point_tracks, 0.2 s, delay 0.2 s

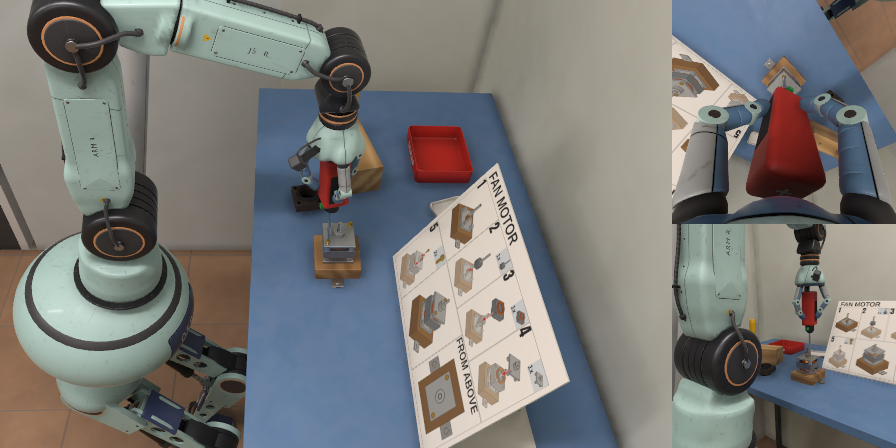R -5 -65 1085, -5 65 76, -31 -73 61, 40, tips 0 -26 144, 26 14 146, -26 13 146. Base. Camera 998, 7 -67 -74
0: (335.8, 131.8, 0.994)
1: (337.5, 197.4, 1.067)
2: (326.8, 173.1, 1.103)
3: (0.000, -0.026, 0.144)
4: (0.026, 0.014, 0.146)
5: (-0.026, 0.013, 0.146)
base: (0.000, 0.000, 0.000)

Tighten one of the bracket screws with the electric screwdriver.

0: (335.3, 136.7, 1.002)
1: (335.6, 198.5, 1.079)
2: (327.7, 180.2, 1.106)
3: (0.000, -0.005, 0.134)
4: (-0.007, -0.003, 0.127)
5: (0.006, -0.003, 0.127)
